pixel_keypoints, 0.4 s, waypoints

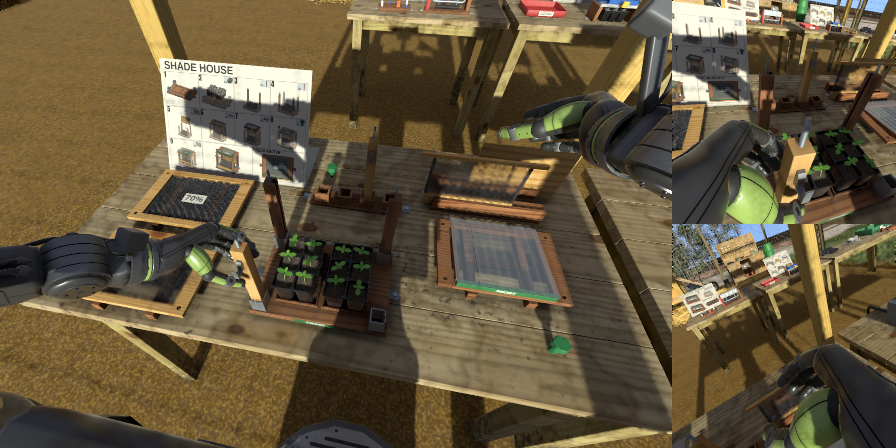R 261 -139 431, -46 -14 88, 82 -44 36, 43, tips 16 18 124, 21 75 125, 4 76 126, -13 76 122, -28 78 109. L -158 74 529, 69 54 48, -17 76 -63, 42, tips 15 -19 124, 21 -76 126, 3 -75 125, -13 -75 122, -28 -76 110. Base. Head 11 50. Camera 607, 0 -64 -76

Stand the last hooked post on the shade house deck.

R771315541655357528680334529t500500500i500501500m500500500r500500500l500500500 L335500484394583482408532489t500501500i500500500m500500500r500499500l500498500 B500500500
